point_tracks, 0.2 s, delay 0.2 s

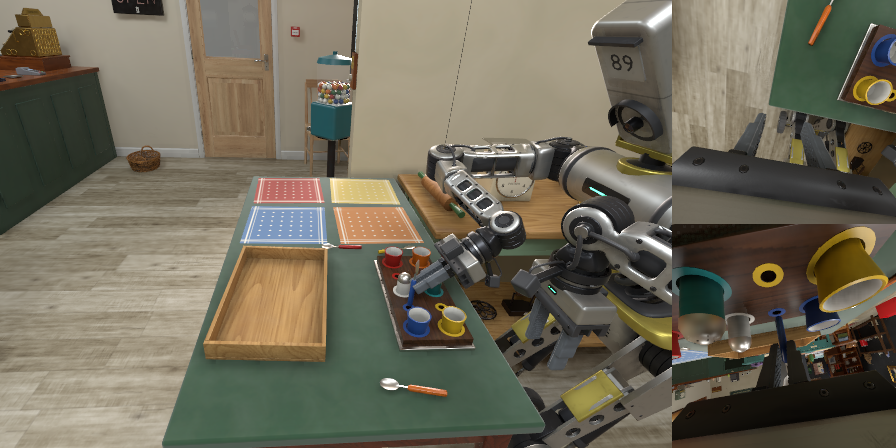R 171 126 759, -83 55 13, 17 46 -87, 10. L 315 184 550, -4 88 47, -8 -47 88, 50. Base. Camera 543, 4 -89 -46
0: (467.8, 252.7, 0.744)
1: (414.7, 279.3, 0.773)
2: (420.0, 288.0, 0.746)
10: (571.5, 280.3, 0.494)
11: (531.6, 328.3, 0.581)
12: (558.5, 363.6, 0.520)
base: (0.000, 0.000, 0.000)

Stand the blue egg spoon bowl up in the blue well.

0: (466.7, 256.9, 0.749)
1: (414.1, 283.5, 0.776)
2: (418.6, 291.2, 0.753)
10: (571.5, 280.3, 0.494)
11: (531.6, 328.3, 0.581)
12: (558.5, 363.5, 0.520)
